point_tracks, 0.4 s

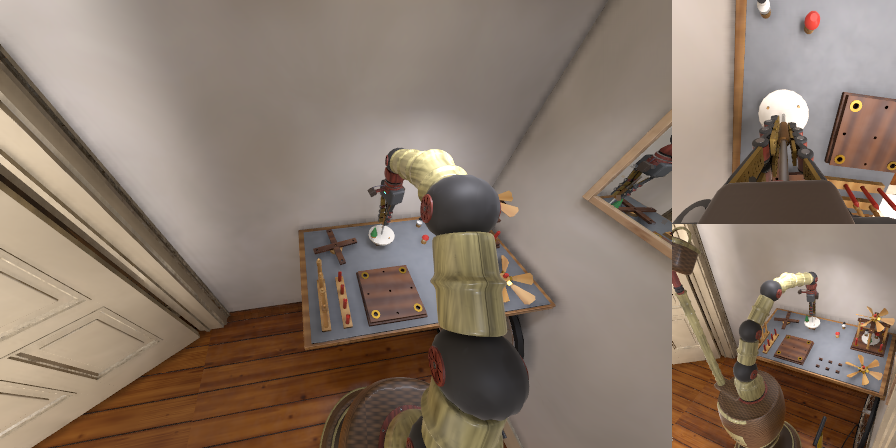R 205 -18 935, 0 68 73, 32 69 -65, 12. Base. Camera 825, 0 -69 -72
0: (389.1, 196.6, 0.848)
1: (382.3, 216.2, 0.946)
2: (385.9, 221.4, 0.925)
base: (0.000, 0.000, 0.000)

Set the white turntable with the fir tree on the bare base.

0: (393.8, 205.3, 0.778)
1: (386.5, 226.7, 0.872)
2: (389.5, 230.2, 0.859)
